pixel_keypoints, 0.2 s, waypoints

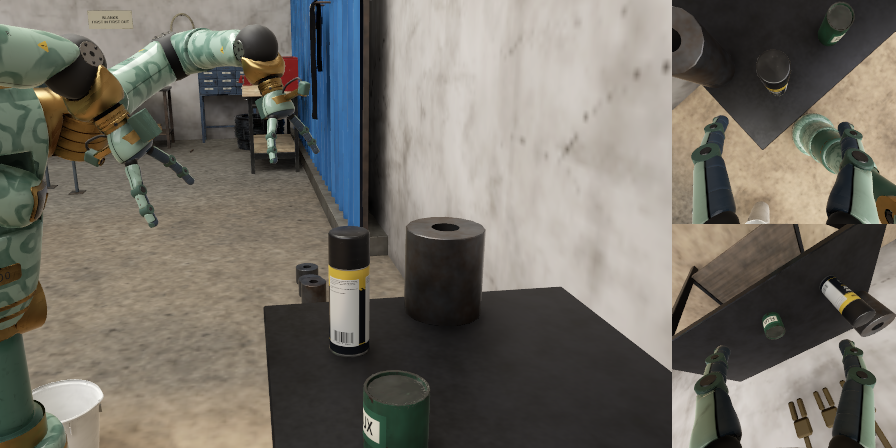R -191 -31 717, 50 79 36, 21 -52 83, 83, tips 0 -50 96, 0 49 97. L -63 -110 952, 34 94 2, -60 23 -76, 83, tips 0 50 96, 0 -49 97. Camera 478, -1 -96 -28

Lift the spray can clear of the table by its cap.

R287389549353528549372462546t500500500i500500500 L430319527442427515484411513
